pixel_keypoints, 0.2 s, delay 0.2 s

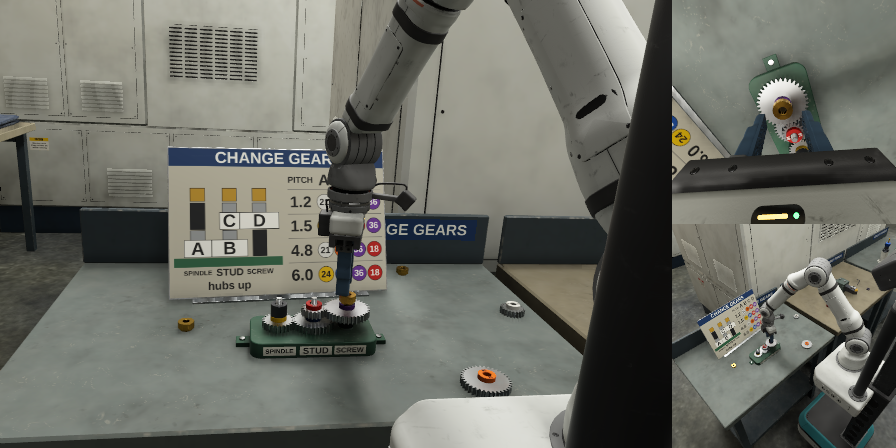R 13 92 902, -6 96 27, -10 26 -96, 44. Base. Camera 1306, 6 -96 -28

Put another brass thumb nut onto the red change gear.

R462468503448568495470586510 B500500500
